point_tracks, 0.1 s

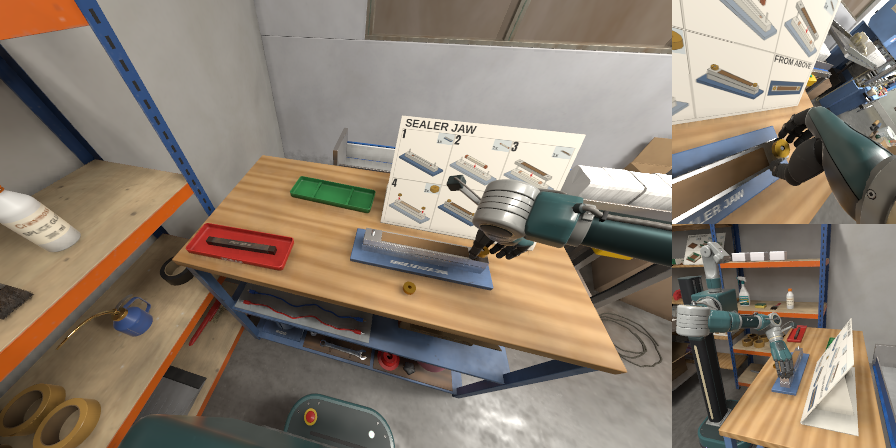R 343 62 527, 0 66 75, 89 -34 30, 38, tips 15 20 124, 22 73 125, 3 74 125, -13 73 122, -27 75 109. Base. Camera 520, 0 -66 -75
0: (511.1, 213.8, 0.437)
1: (472.3, 254.0, 0.518)
2: (489.7, 244.7, 0.535)
3: (0.015, 0.020, 0.124)
4: (0.022, 0.073, 0.125)
5: (0.003, 0.074, 0.125)
6: (-0.013, 0.073, 0.122)
7: (-0.027, 0.075, 0.109)
base: (0.000, 0.000, 0.000)

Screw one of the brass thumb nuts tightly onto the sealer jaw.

0: (511.1, 213.8, 0.436)
1: (478.0, 258.2, 0.510)
2: (483.3, 240.6, 0.542)
4: (0.021, 0.073, 0.125)
6: (-0.013, 0.074, 0.122)
7: (-0.027, 0.077, 0.109)
